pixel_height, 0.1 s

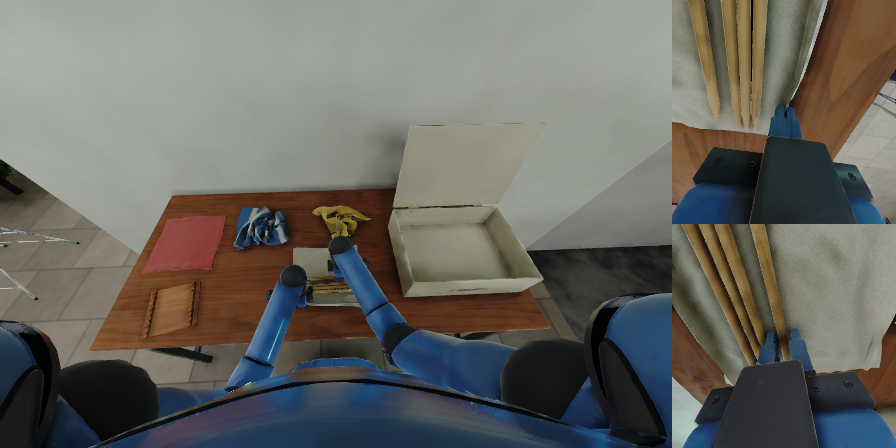R 16 842 367, 0 100 0, -7 0 100, 20. L -124 837 262, 0 100 0, 5 0 -100, 2. Base. Camera 858, 0 80 60, 100 0 0

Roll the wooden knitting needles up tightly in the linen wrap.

R339275016500500500495 L302301021500500500502 B500500500
